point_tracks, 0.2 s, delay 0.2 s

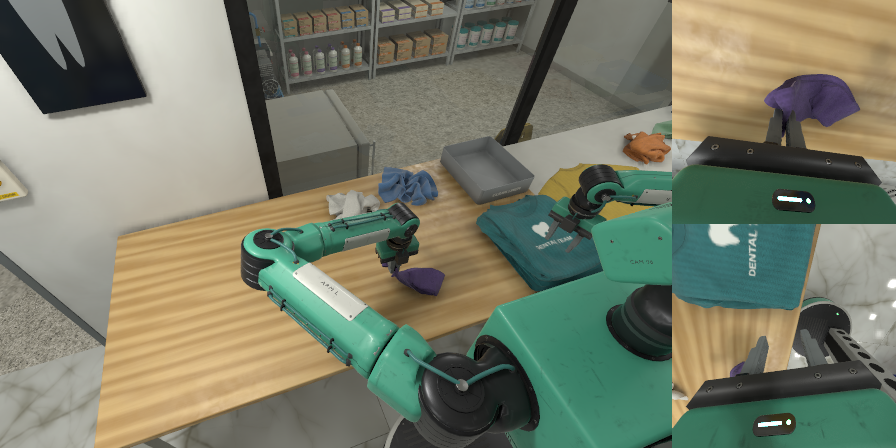R 620 48 972, 2 68 74, 62 57 -54, 48. L 173 131 1048, 3 67 74, 96 -23 17, 7. Base. Camera 990, -2 -67 -74
0: (580.2, 209.8, 0.884)
1: (547.3, 233.0, 0.991)
2: (571.1, 247.8, 0.954)
10: (396.9, 241.5, 0.959)
11: (397.1, 265.8, 1.050)
12: (388.8, 268.1, 1.046)
base: (0.000, 0.000, 0.000)

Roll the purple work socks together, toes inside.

0: (580.2, 209.9, 0.884)
1: (547.2, 233.1, 0.991)
2: (571.0, 247.8, 0.954)
10: (406.8, 228.6, 0.924)
11: (406.1, 255.1, 1.015)
12: (397.3, 257.1, 1.011)
